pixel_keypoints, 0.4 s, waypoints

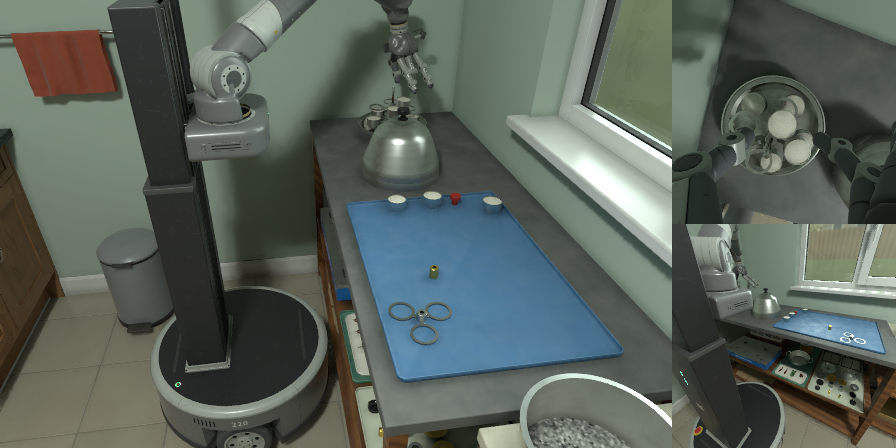R 244 -511 1770, 18 79 59, 40 49 -78, 73, tips 0 -49 176, 30 125 157, 0 47 178, -30 125 157. Base. Camera 1508, -2 -84 -54

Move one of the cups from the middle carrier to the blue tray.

R564259517561303513573312519t500507500i500500500m500492500r500499501 B500500500
